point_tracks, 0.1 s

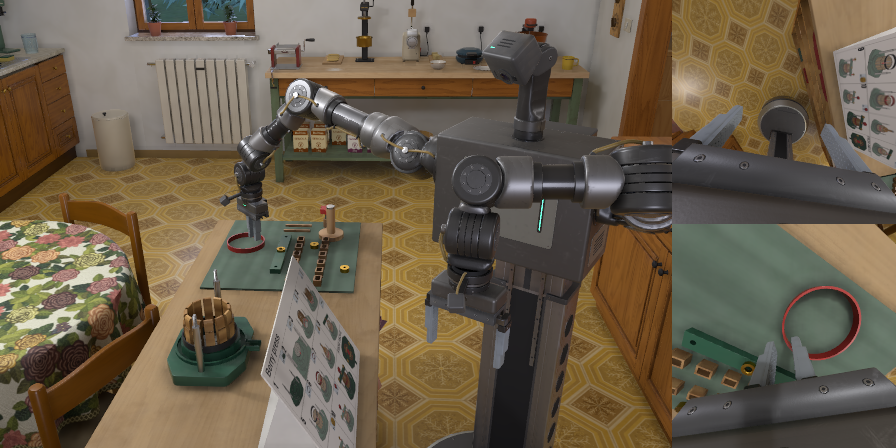R -254 35 1990, 2 91 42, -62 -32 71, 22. L 212 203 1055, 3 91 42, -80 -23 55, 110. Base. Camera 932, -2 -91 -42
0: (250.8, 198.7, 1.940)
1: (257.2, 236.4, 1.975)
2: (250.1, 231.9, 2.005)
10: (467.9, 282.7, 1.005)
11: (428.7, 332.7, 1.091)
12: (500.5, 359.4, 1.020)
base: (0.000, 0.000, 0.000)

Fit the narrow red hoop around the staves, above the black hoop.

0: (250.8, 200.2, 1.942)
1: (257.2, 237.8, 1.978)
2: (250.1, 233.3, 2.008)
10: (467.8, 282.7, 1.005)
11: (428.6, 332.6, 1.091)
12: (500.4, 359.4, 1.020)
